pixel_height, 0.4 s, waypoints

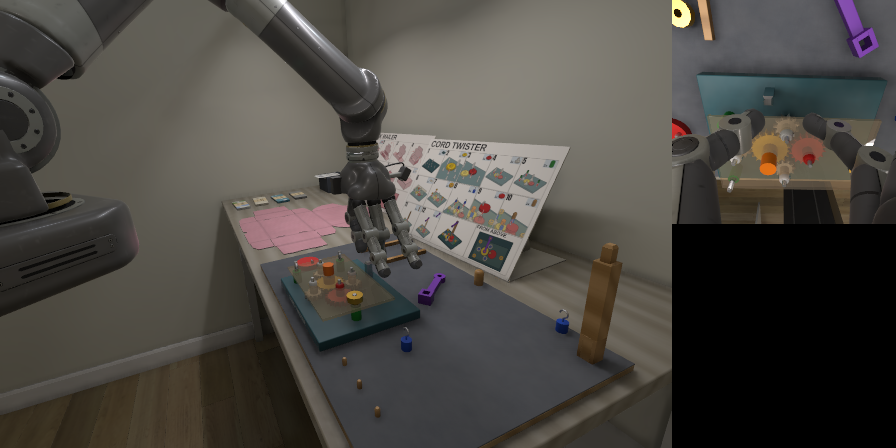R 43 267 634, 0 100 -1, 37 -1 -93, 37, tips 0 -31 175, 30 122 159, 0 29 178, -30 122 159. Base. Camera 374, -2 32 95, 100 8 0

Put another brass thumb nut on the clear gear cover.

R371243100500448500501t500500500i500503497m500499500r500503497 B500500500
